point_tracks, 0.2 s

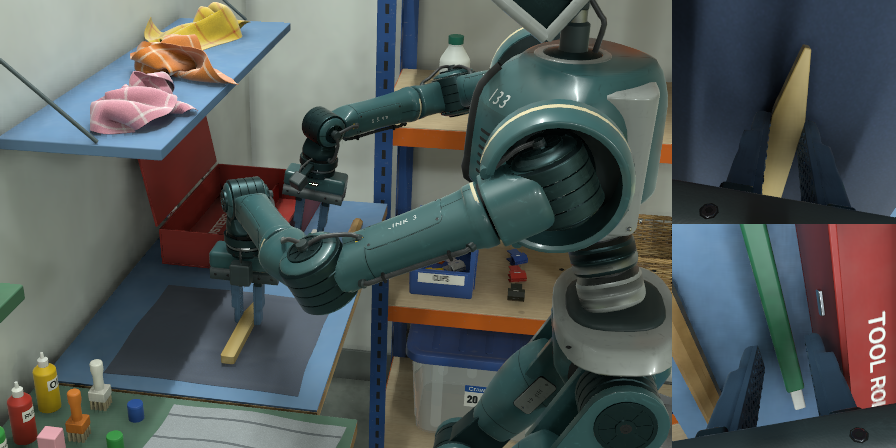R -51 12 1752, -14 89 44, -97 -20 10, 32. L -143 149 1523, -1 91 42, 98 9 -16, 21. Base. Camera 799, 0 -91 -42
0: (316.2, 171.3, 1.699)
1: (321.3, 232.2, 1.750)
2: (294.6, 226.6, 1.755)
10: (245.7, 248.4, 1.472)
11: (259.9, 315.4, 1.519)
12: (235.6, 312.7, 1.526)
base: (0.000, 0.000, 0.000)

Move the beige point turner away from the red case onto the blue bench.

0: (318.4, 170.6, 1.700)
1: (322.9, 231.8, 1.749)
2: (296.3, 226.0, 1.754)
10: (245.3, 249.7, 1.474)
11: (257.6, 316.5, 1.522)
12: (236.9, 314.2, 1.528)
